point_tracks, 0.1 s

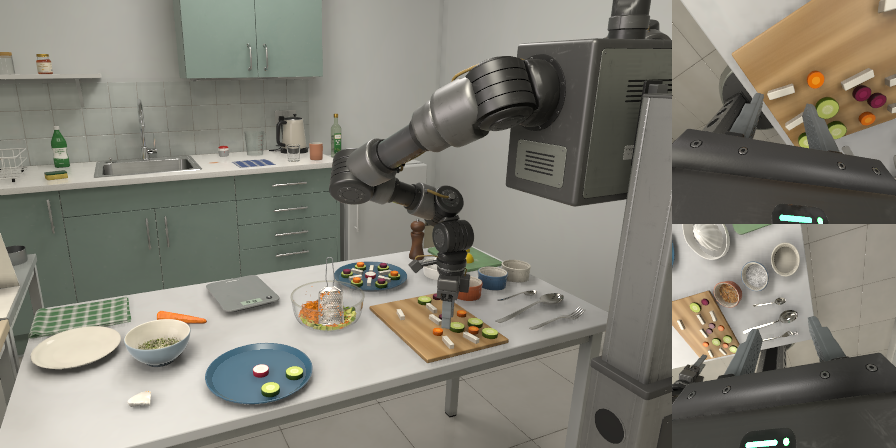R 592 -158 1520, 1 96 29, 93 -11 34, 60. L 272 227 1250, 1 96 29, 32 -28 91, 52. Base. Camera 665, -1 -96 -29
0: (539.5, 128.7, 1.485)
1: (524.2, 170.7, 1.506)
2: (546.0, 168.6, 1.534)
10: (449.7, 270.6, 1.215)
11: (448.5, 310.1, 1.282)
12: (444.9, 323.2, 1.217)
base: (0.000, 0.000, 0.000)

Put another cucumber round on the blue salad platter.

0: (539.6, 128.6, 1.485)
1: (524.3, 170.7, 1.506)
2: (546.0, 168.6, 1.534)
10: (469.7, 269.4, 1.232)
11: (467.5, 308.4, 1.300)
12: (465.0, 321.1, 1.235)
